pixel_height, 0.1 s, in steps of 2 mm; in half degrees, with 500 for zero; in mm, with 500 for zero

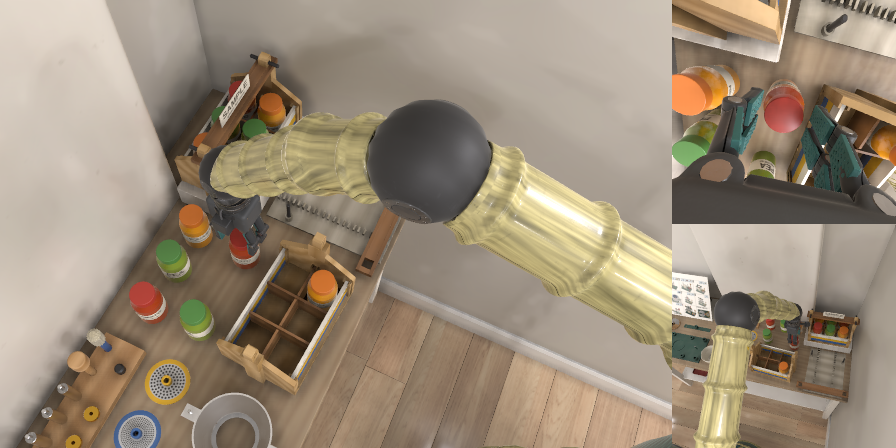R -139 1104 509, 0 100 0, 88 0 -48, 58. Camera 2003, 3 90 43, 100 -4 0

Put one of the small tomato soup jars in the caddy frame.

R241235443500500500500
